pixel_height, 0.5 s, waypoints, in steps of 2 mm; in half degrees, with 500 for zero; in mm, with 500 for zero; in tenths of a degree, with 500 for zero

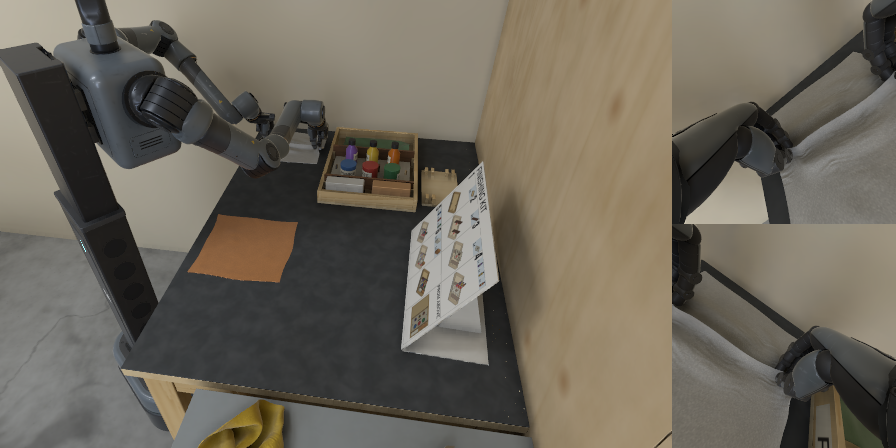R -69 843 1473, -3 100 2, 21 -1 98, 0, tips 18 44 121, 24 57 123, 6 54 122, -14 43 56. L -253 842 1511, 3 100 1, -22 1 -98, 0, tips 17 -43 121, 24 -57 124, 6 -55 123, -14 -43 57. Base. Camera 1679, 1 64 77, 100 -1 0

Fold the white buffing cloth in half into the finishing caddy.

R315135439499500500500t503520491i499489496m500491496r500500500 L266129440499500501500t503480491i499513495m500509496r500500500 B500500500
